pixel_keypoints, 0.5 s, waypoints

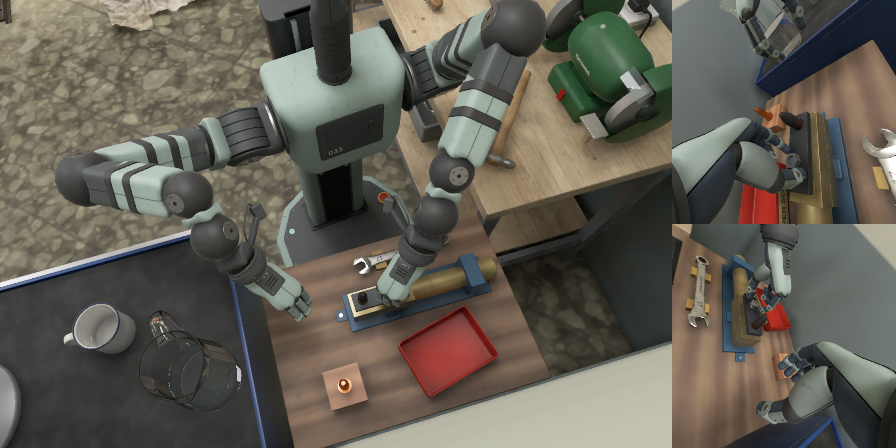R -82 130 824, 6 42 91, 83 48 -27, 47, tips 13 9 105, 18 69 106, 3 69 105, -10 69 102. L 102 123 868, 7 40 91, 59 -76 29, 14, tips 13 -21 105, 13 -58 105, 5 -37 63, -8 -34 56. Base. Camera 937, -6 -41 -91

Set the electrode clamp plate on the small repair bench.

R443576500439593501471624499t500500500i500500500m500500500r500500500 L557567500562594495545600505t500500500i500500500m500500499r500500499 B500500500
